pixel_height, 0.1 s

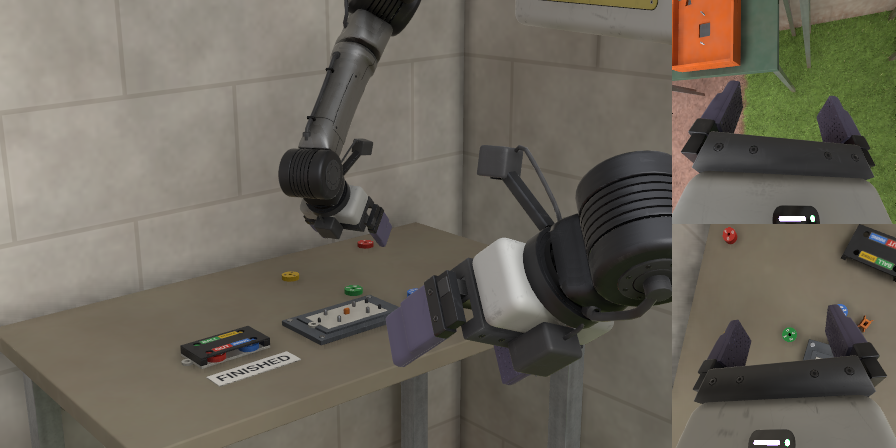R 18 457 1518, 37 68 63, 87 0 -50, 94. L 83 292 669, -58 65 49, 81 37 46, 94. Base. Camera 566, -1 28 96, 100 3 0

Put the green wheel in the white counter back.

R354234099 L460357263500500500500
